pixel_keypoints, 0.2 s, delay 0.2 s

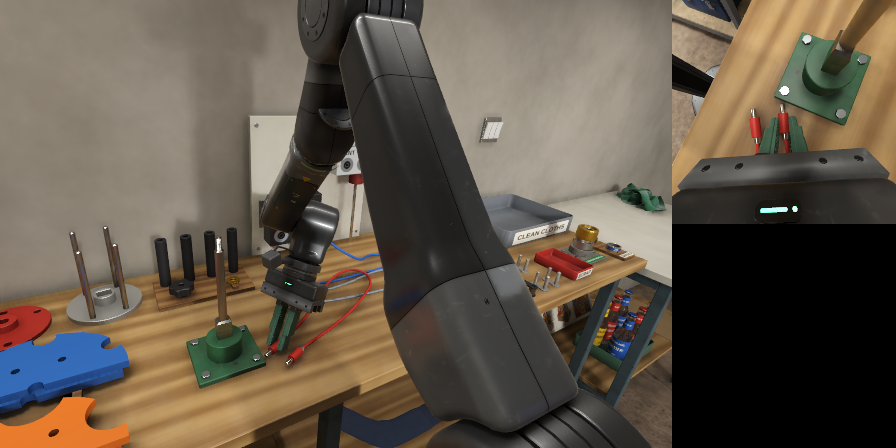R -104 211 669, -30 95 -3, -85 -26 47, 13. Camera 1360, 7 -92 -39

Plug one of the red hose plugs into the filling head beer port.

R463546476447646480438639471
